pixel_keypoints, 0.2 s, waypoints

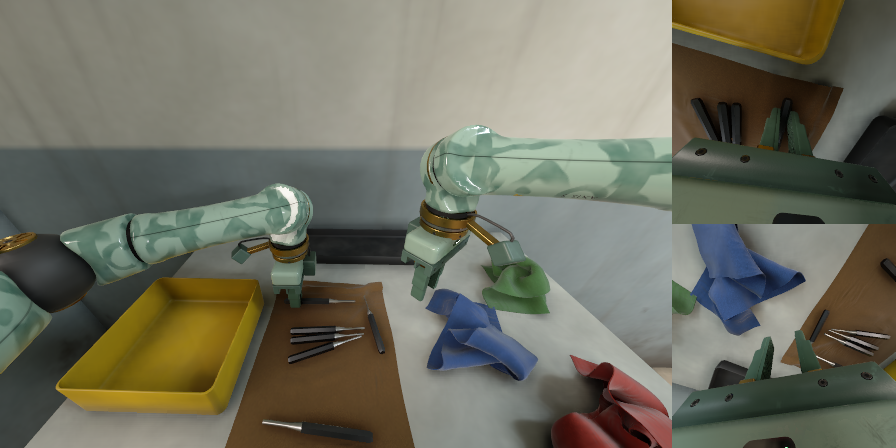R 152 106 382, 0 85 53, -76 34 -55, 31. L -84 155 471, -1 85 52, 1 -52 85, 12. Base. Head 0 32. Camera 1243, 0 -85 -52

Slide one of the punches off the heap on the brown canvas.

R605502500 L454544506461603500458617511 B500500500 E499500
